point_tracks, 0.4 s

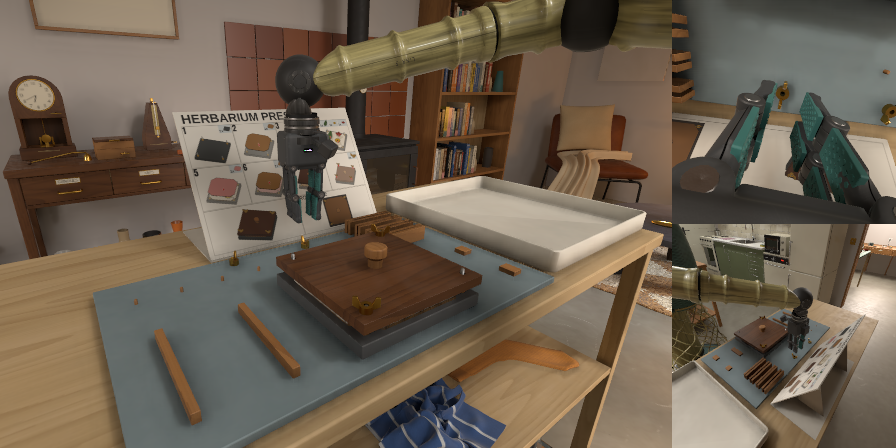R -62 -29 743, -1 94 35, -89 15 -42, 26. Base. Camera 1140, 1 -94 -34
0: (301.3, 145.5, 0.701)
1: (313.7, 206.5, 0.753)
2: (291.5, 209.7, 0.733)
base: (0.000, 0.000, 0.000)

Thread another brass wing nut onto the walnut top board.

0: (302.0, 162.8, 0.714)
1: (313.9, 221.5, 0.766)
2: (292.5, 225.3, 0.745)
